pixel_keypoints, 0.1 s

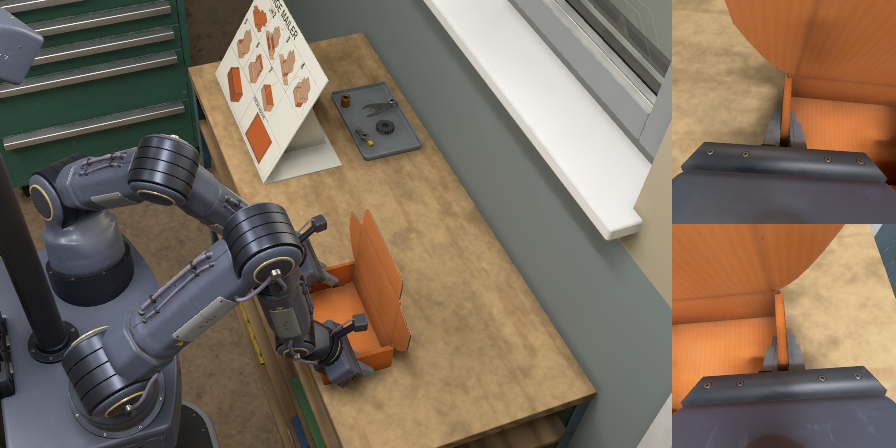R 54 270 1592, 56 38 74, 32 72 -62, 9. L -12 108 1709, 56 37 74, 33 72 -61, 9. Base. Camera 2210, 3 -66 -75

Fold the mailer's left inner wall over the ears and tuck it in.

R490690504525707502529719505 L459548501495583503492572500 B500500500
